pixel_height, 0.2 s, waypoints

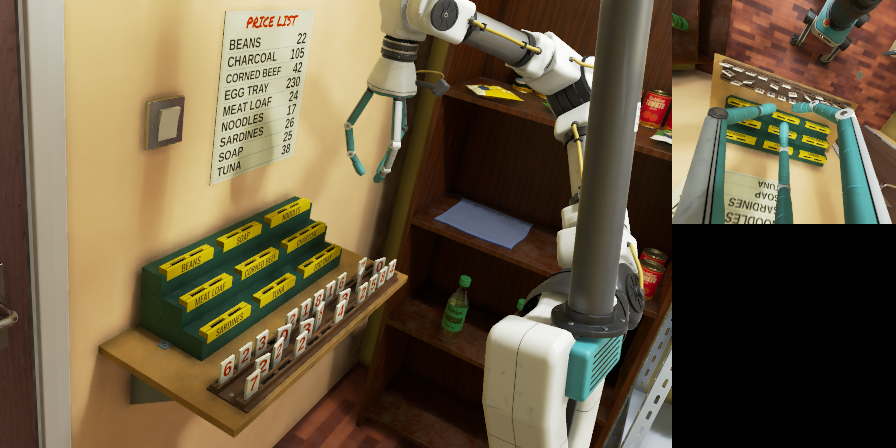R 133 378 1036, 0 100 0, -66 0 -75, 28, tips 0 -21 199, 18 10 200, -18 10 200. Base. Camera 711, 7 43 90, 99 -17 0

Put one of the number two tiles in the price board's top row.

R362190290500500500499t500500500i500500500m500500500 B500500500
